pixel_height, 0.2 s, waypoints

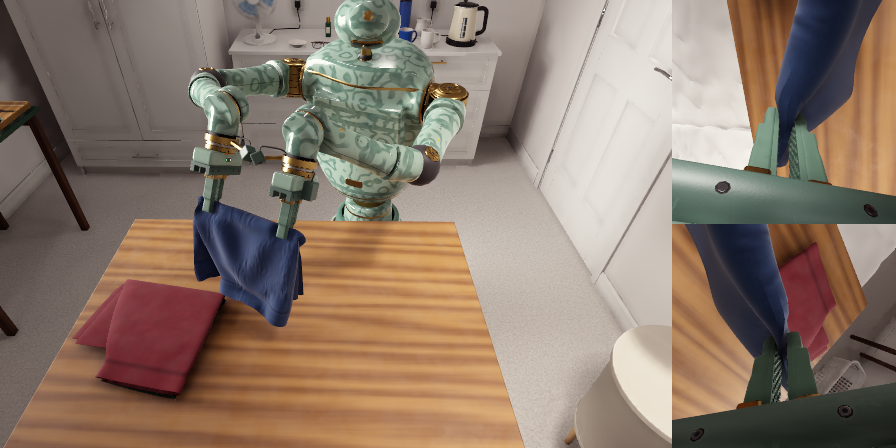R -268 566 735, -22 86 -45, -36 -50 -79, 8. L -102 572 658, -22 87 -44, 35 49 80, 10. Base. Camera 866, 0 64 77, 100 0 0

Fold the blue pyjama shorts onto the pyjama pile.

R210205301500500500497 L284230295500500500495 B500500500
